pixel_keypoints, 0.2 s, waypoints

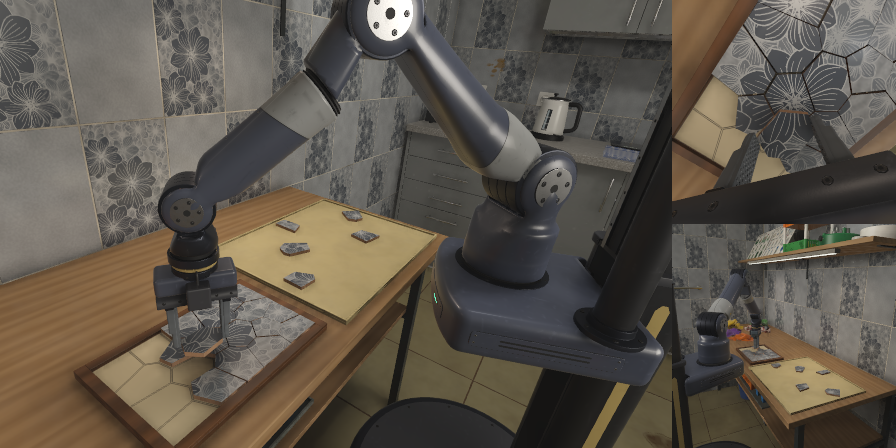R -214 173 594, -8 91 42, 92 -10 39, 61. Base. Camera 479, 8 -91 -41

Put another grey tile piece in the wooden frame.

R349585470330687483381678465
